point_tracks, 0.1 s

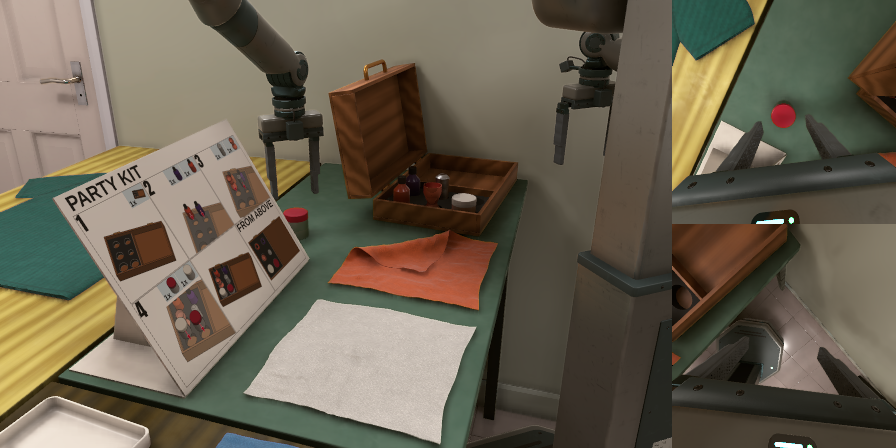R 582 -161 1427, 3 92 39, 95 -15 27, 128. L -90 -74 1324, 3 92 39, 95 -15 28, 79. Base. Camera 558, -3 -92 -39
0: (589.9, 103.2, 1.380)
1: (556.3, 157.9, 1.406)
2: (609.2, 150.5, 1.447)
10: (290.3, 135.2, 1.278)
11: (315.5, 185.9, 1.338)
12: (271.5, 192.2, 1.311)
base: (0.000, 0.000, 0.000)

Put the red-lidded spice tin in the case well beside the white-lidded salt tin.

0: (590.2, 103.2, 1.380)
1: (556.5, 157.9, 1.407)
2: (609.3, 150.6, 1.447)
10: (289.6, 138.3, 1.280)
11: (314.4, 188.8, 1.341)
12: (270.5, 195.0, 1.313)
